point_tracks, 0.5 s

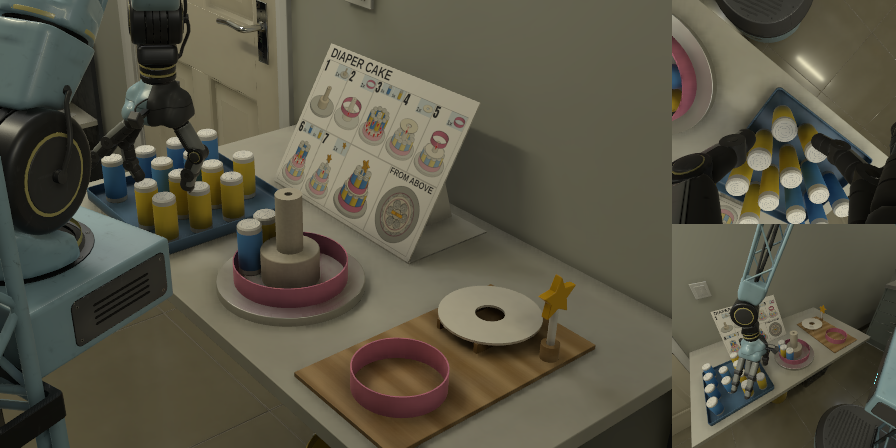R -303 -87 1649, -5 88 48, -95 -19 25, 70, tips 0 -48 176, 30 124 157, 0 45 178, -30 124 157. Base. Camera 839, 0 -88 -47
0: (158.6, 109.1, 1.592)
1: (184.7, 177.9, 1.638)
2: (138.1, 168.8, 1.660)
3: (0.000, -0.048, 0.176)
4: (0.030, 0.124, 0.157)
5: (0.000, 0.045, 0.178)
6: (-0.030, 0.124, 0.157)
base: (0.000, 0.000, 0.000)

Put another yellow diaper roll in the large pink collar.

0: (156.3, 109.4, 1.594)
1: (182.7, 177.9, 1.642)
2: (135.5, 169.1, 1.662)
4: (0.030, 0.124, 0.158)
5: (0.000, 0.046, 0.178)
